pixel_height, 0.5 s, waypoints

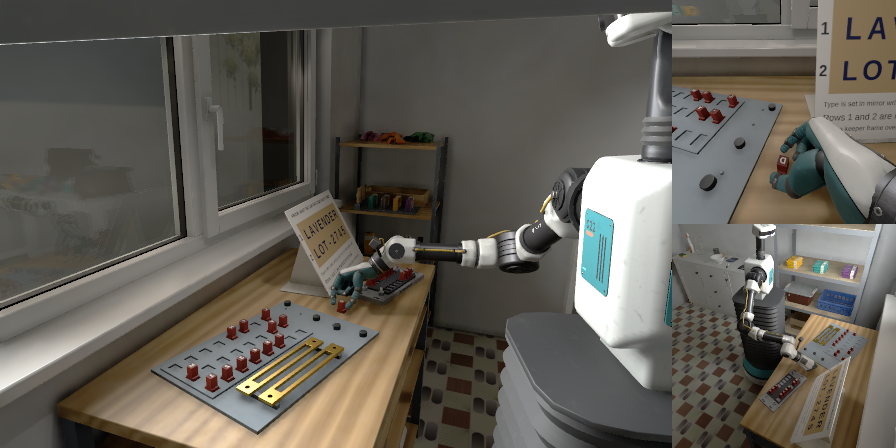R 25 515 1113, -34 81 -48, -81 1 59, 20, tips 15 23 125, 16 71 126, 6 44 74, -10 41 65, -22 40 58. Base. Camera 544, 0 25 97, 100 -2 0

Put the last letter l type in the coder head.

R344293052500500500499t500500500i500500500m500500500r500500501l501499501 B500500500
